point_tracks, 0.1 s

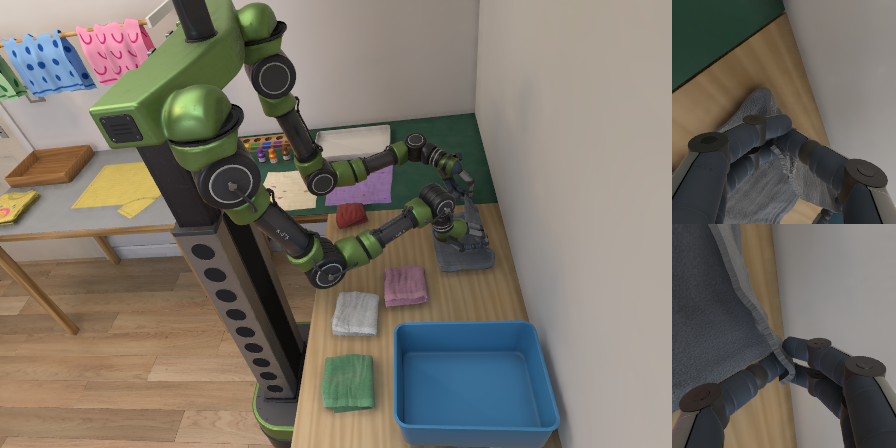R 423 59 1302, 86 35 36, 50 -58 -64, 0, tips 0 -6 143, 12 7 145, -12 6 145. L 434 -95 1470, 60 79 15, 47 -20 -86, 0, tips 0 5 142, 12 -3 144, -12 -8 146. Base. Camera 1062, -17 -73 -66
0: (448.5, 229.1, 1.259)
1: (477.9, 245.2, 1.309)
2: (482.8, 241.4, 1.296)
3: (0.000, -0.006, 0.143)
4: (0.012, 0.007, 0.145)
5: (-0.012, 0.006, 0.145)
10: (446.4, 164.8, 1.453)
11: (469.3, 193.4, 1.462)
12: (464.9, 194.9, 1.479)
13: (0.000, 0.005, 0.142)
14: (0.012, -0.003, 0.144)
15: (-0.012, -0.008, 0.146)
base: (0.000, 0.000, 0.000)

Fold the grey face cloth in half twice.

0: (444.3, 230.7, 1.262)
1: (472.6, 247.8, 1.314)
2: (477.6, 244.1, 1.301)
3: (0.000, 0.003, 0.138)
4: (0.012, -0.002, 0.141)
5: (-0.012, -0.001, 0.141)
10: (440.0, 167.3, 1.458)
11: (462.5, 195.9, 1.469)
12: (458.2, 197.3, 1.486)
13: (0.000, -0.004, 0.138)
14: (0.012, 0.002, 0.142)
15: (-0.012, 0.003, 0.141)
